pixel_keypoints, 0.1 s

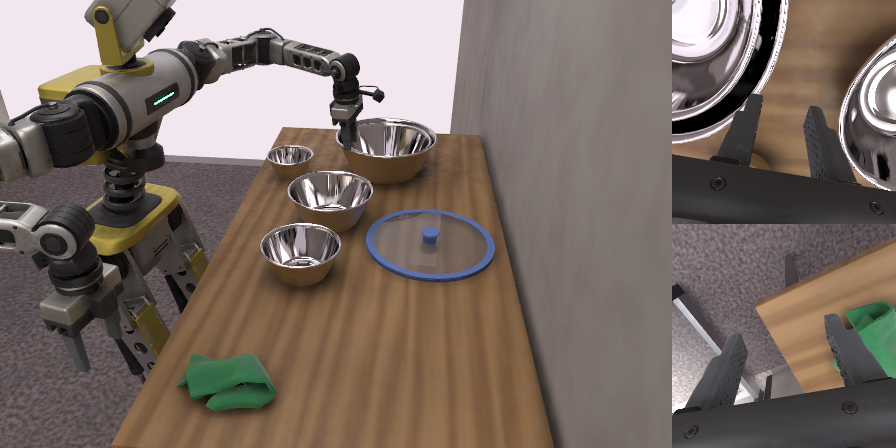R -363 187 869, 0 85 52, 33 -49 81, 64. L 39 -225 1548, 8 81 59, -37 57 -73, 35. Base. Camera 767, 0 -85 -52

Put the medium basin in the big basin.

R245587500245709500281655500 L505313502505383493510372497 B500500500
